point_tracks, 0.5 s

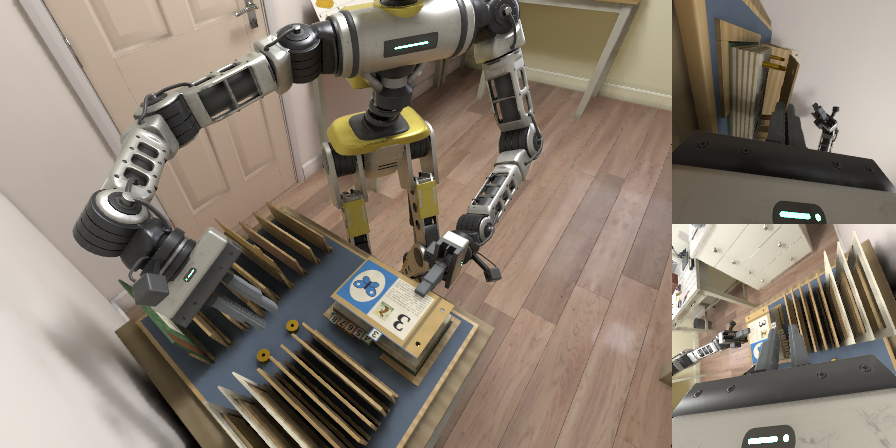R -97 118 464, 76 57 31, -57 81 -12, 15. L 161 127 654, -66 56 -50, -7 -71 -71, 1. Base. Camera 642, -7 -70 -71
0: (180.7, 263.5, 0.426)
1: (269.4, 301.2, 0.466)
2: (253.8, 323.3, 0.462)
10: (452.8, 252.1, 0.714)
11: (421.7, 287.3, 0.647)
12: (420.5, 293.8, 0.662)
base: (0.000, 0.000, 0.000)

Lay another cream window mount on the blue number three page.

0: (166.9, 318.7, 0.455)
1: (244.9, 363.6, 0.485)
2: (226.8, 385.3, 0.474)
10: (452.8, 251.7, 0.714)
11: (421.9, 287.9, 0.647)
12: (420.9, 294.0, 0.662)
